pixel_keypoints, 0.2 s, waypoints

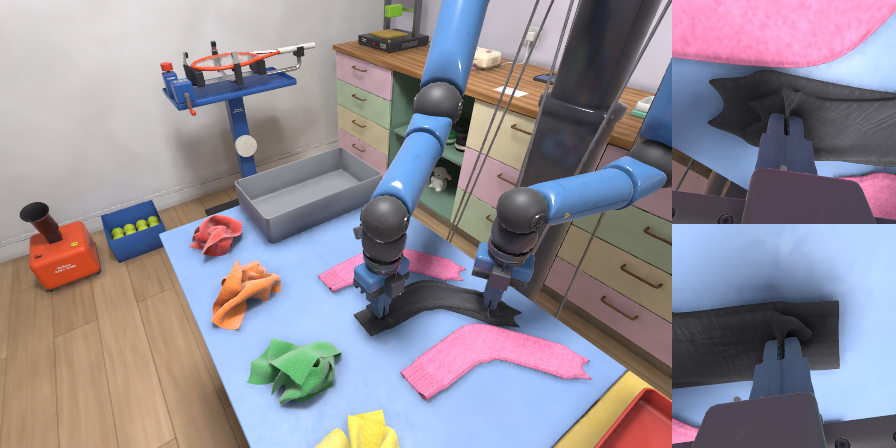R 87 167 731, 4 79 62, -83 37 -42, 4. L 311 153 737, 3 79 62, -90 -25 36, 2. Base. Camera 607, -3 -79 -62

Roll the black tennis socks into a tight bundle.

R546564503547624500540630504 L665552504647614502655618505 B500500500
